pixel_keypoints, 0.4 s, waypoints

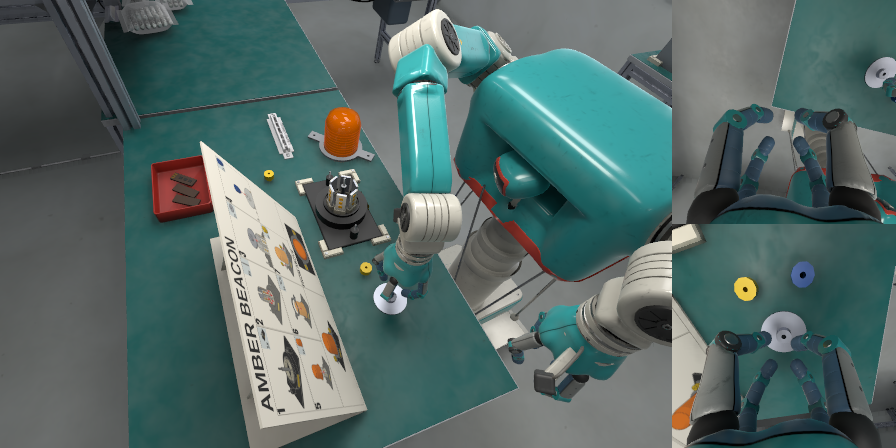R 114 116 654, -7 58 81, 77 55 -33, 33, tips 0 -27 122, 19 0 121, 0 20 121, -20 0 121. L 274 185 468, -6 59 81, -98 -18 6, 36, tips 0 25 123, 25 0 123, 0 -25 123, -25 0 123. Camera 1398, 7 -59 -81

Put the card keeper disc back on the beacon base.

R575541500547575501572604499t500502502i505500502m500505502r495500502 L760657500682697500720709500i500500500m500500500r500500500
